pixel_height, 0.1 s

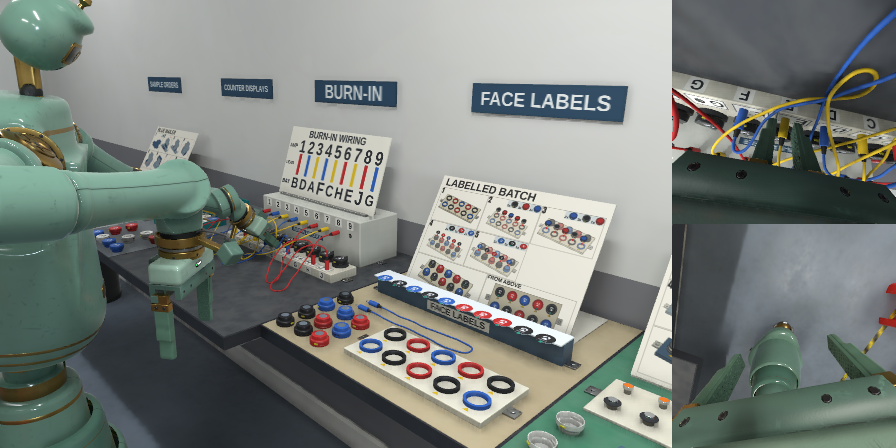R -221 371 731, -1 100 0, -20 0 -98, 110. L -183 483 1489, 53 71 47, -66 0 75, 21. Base. Camera 528, 0 28 96, 100 1 0

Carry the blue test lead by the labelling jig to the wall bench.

R187329157 L271240052500500500500 B500500500
